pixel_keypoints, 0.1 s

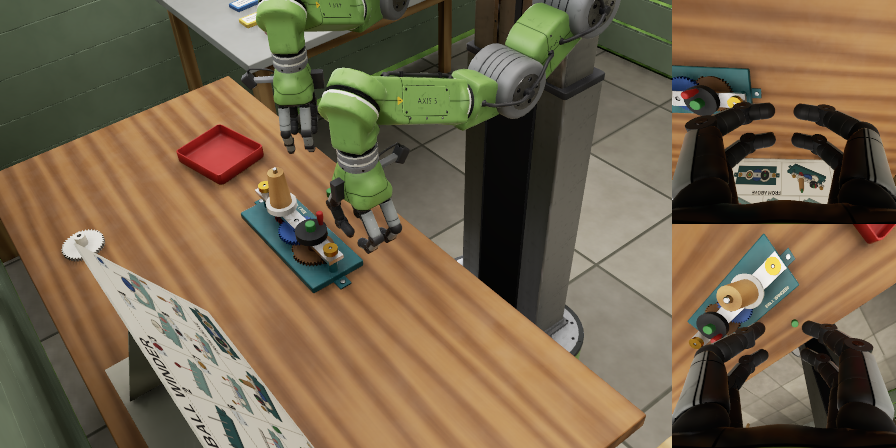R -62 -162 1334, 10 74 66, 6 -67 74, 40, tips 18 -28 147, 18 28 147, -18 28 147, -18 -28 147. L 47 20 1143, 10 74 67, 58 50 -64, 18, tips 18 17 131, 18 -17 130, -18 -17 130, -18 17 130. Base. Camera 1780, -10 -74 -67

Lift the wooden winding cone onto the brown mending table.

R450289492450389494468359491t500501500i500499500m500500500r500499500 L523429500535526501523509499t500500500i500500500m500500500r500500500 B500500500
